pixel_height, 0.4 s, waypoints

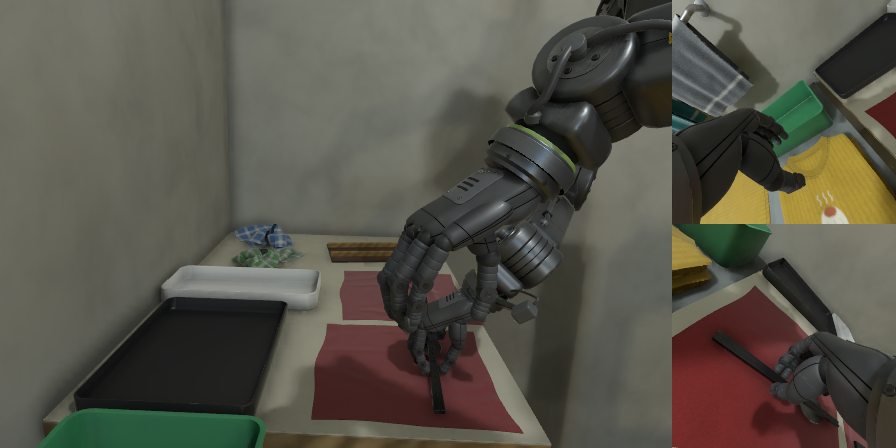R 149 355 628, -4 100 6, -99 -5 16, 12, tips 12 27 105, 20 50 105, 6 51 105, -8 36 47, -18 35 43. L 88 156 364, 0 100 0, 99 0 12, 50, tips 12 -8 104, 18 -71 106, 3 -71 105, -10 -71 102, -23 -73 92. Base. Camera 373, 1 24 97, 100 -2 0

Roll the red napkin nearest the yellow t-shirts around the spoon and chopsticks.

R433364017500500500507t500497500i500503500m500504500r500498505l500498504 L440308217500500500501t500500500i500499500m500500500r500500500l500499500 B500500500
